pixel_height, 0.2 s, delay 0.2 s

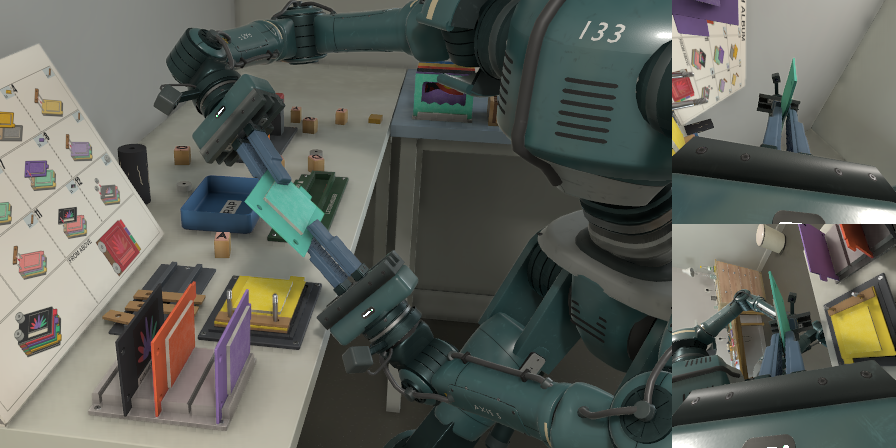R -65 339 866, 52 53 -67, -64 76 10, 7. L -20 390 820, -67 -67 32, 67 -73 -11, 8. Base. Camera 517, 1 42 91, 100 -2 0

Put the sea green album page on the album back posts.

R274179176500500500517 L312235126500500500492 B500500500
